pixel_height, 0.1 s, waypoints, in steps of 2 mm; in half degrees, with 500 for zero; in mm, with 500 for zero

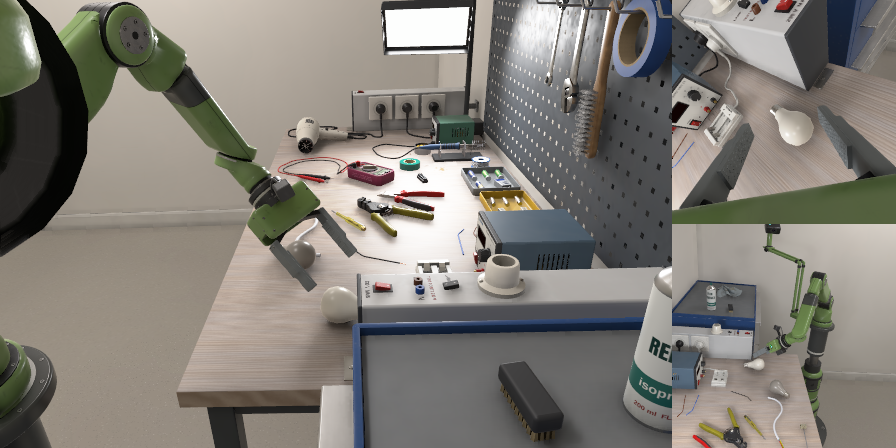R -27 407 699, 62 68 -39, -67 20 -72, 86. Camera 1305, -2 43 90, 100 4 0

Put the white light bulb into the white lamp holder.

R332270445473470499500
